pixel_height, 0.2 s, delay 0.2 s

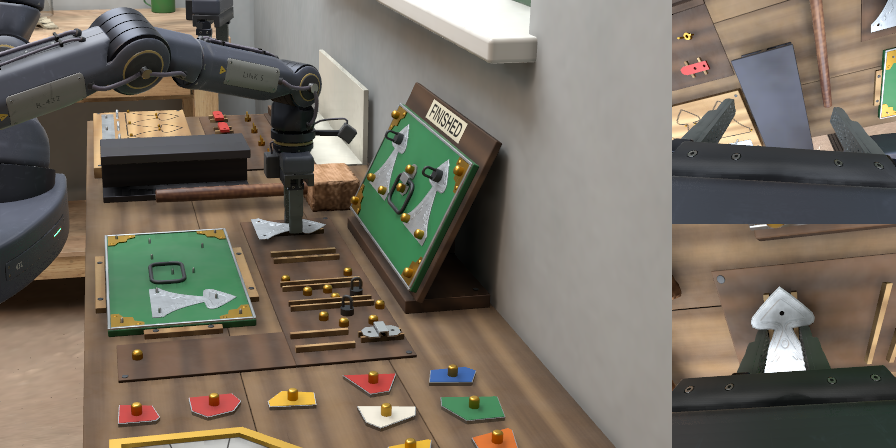R -64 571 1677, 0 100 0, 20 0 -98, 35. L -208 362 1903, 0 100 0, -13 0 -99, 110. Base. Camera 590, 0 32 95, 100 -1 0

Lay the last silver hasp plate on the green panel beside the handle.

R292213031500500499492 L214064228 B500500500
